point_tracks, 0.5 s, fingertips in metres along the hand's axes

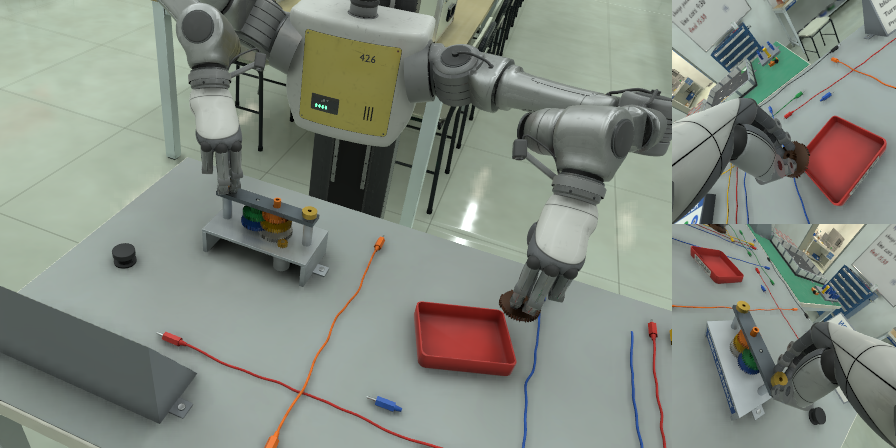R -181 -72 917, -11 78 61, 27 62 -74, 16, tips 16 33 134, 26 66 136, 7 65 135, -11 46 60. L 262 100 770, -11 78 61, 36 -54 76, 9, tips 16 -36 134, 26 -63 136, 7 -61 136, -11 -46 63. Camera 648, 11 -79 -61
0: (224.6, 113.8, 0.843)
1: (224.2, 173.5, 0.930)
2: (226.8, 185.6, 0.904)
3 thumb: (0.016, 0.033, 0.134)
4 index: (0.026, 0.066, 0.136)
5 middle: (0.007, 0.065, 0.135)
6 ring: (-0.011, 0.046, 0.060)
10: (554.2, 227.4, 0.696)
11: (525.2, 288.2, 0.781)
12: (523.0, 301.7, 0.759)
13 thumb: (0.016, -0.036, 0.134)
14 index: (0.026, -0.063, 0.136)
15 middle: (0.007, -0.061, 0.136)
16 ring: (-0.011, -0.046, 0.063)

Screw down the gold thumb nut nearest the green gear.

0: (225.3, 113.6, 0.843)
1: (231.2, 177.3, 0.923)
2: (220.9, 181.5, 0.910)
3 thumb: (0.017, 0.052, 0.128)
4 index: (0.024, 0.054, 0.132)
5 middle: (0.006, 0.059, 0.132)
10: (553.9, 227.1, 0.696)
11: (524.6, 290.0, 0.777)
12: (523.1, 299.3, 0.762)
13 thumb: (0.016, -0.043, 0.132)
14 index: (0.025, -0.058, 0.135)
15 middle: (0.007, -0.059, 0.135)
